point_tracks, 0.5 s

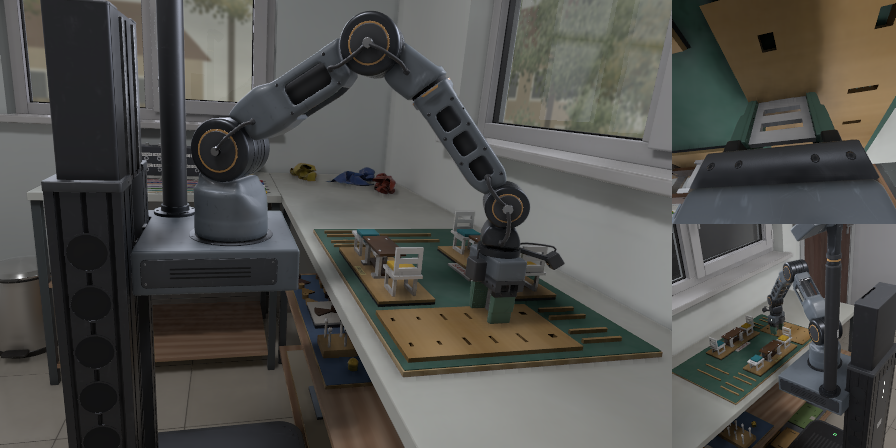R 270 148 830, -6 97 26, 22 26 -94, 52. Base. Camera 372, 6 -96 -26
0: (498.4, 242.2, 0.800)
1: (478.2, 298.9, 0.864)
2: (499.6, 316.4, 0.797)
base: (0.000, 0.000, 0.000)

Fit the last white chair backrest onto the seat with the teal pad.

0: (496.1, 228.3, 0.801)
1: (477.0, 287.0, 0.860)
2: (496.3, 301.0, 0.803)
